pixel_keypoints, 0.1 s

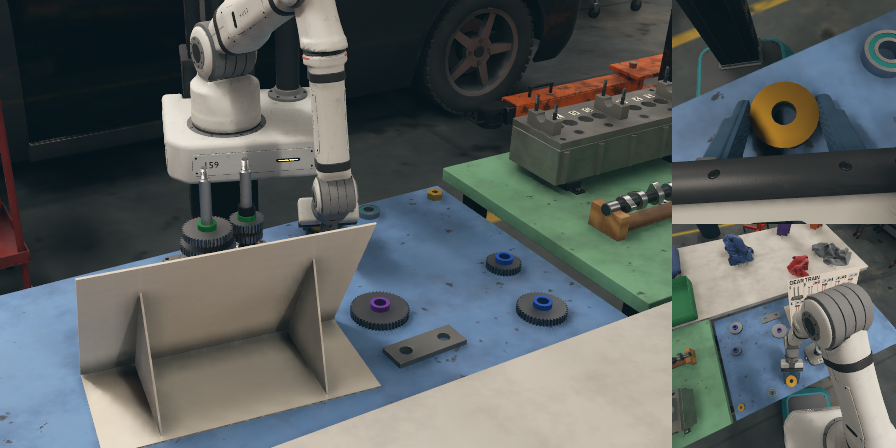R -26 -1 1841, -11 23 97, 99 -5 13, 57. Base. Camera 902, 2 -88 -48

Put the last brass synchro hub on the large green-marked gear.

R492470497471494498501492497
